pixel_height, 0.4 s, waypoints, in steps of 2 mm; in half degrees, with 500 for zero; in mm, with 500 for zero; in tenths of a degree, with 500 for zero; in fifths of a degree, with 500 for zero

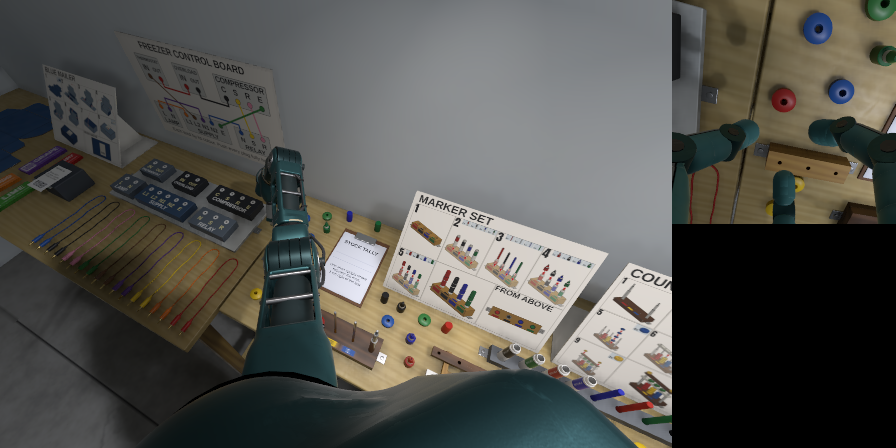R -165 666 561, 0 100 0, 73 0 -68, 44, tips 0 -31 153, 26 15 152, -26 15 152. Base. Head -35 52. Camera 1576, 0 79 62, 100 0 0

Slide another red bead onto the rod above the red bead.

R283227417500500500501i501500500m499500500 B500500500 E500500
